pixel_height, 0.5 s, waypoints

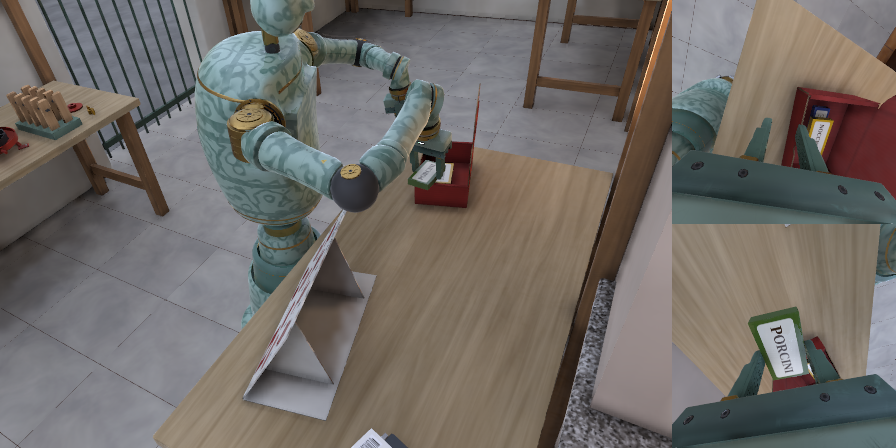R 153 730 1046, 7 99 14, -83 -2 56, 55. L 148 836 1434, 16 99 -3, 93 -16 -32, 34. Base. Camera 978, -7 64 76, 99 10 0

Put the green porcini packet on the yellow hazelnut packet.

R434147199505464496498 L408128142500500500500 B500500500
